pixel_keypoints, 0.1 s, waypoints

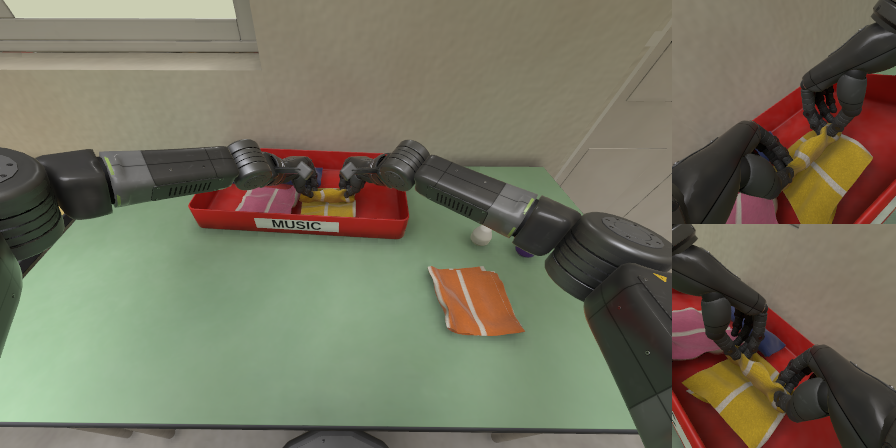R 27 -81 696, -27 56 79, -32 -82 47, 0, tips 16 42 123, 22 56 125, 4 57 125, -13 51 122, -27 53 109. L -64 -81 695, 26 56 79, -31 82 -48, 0, tips 15 -42 122, 20 -56 125, 4 -55 124, -13 -52 121, -27 -53 109. Base. Head 0 40. Camera 515, 0 -68 -73

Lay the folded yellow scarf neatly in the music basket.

R526402498511460496508451497t500509497i499492497m500497499r500500500l500500500 L456404498473462496476453497t501492497i500507497m500501500r500499500l500500500 B501500500 E504500
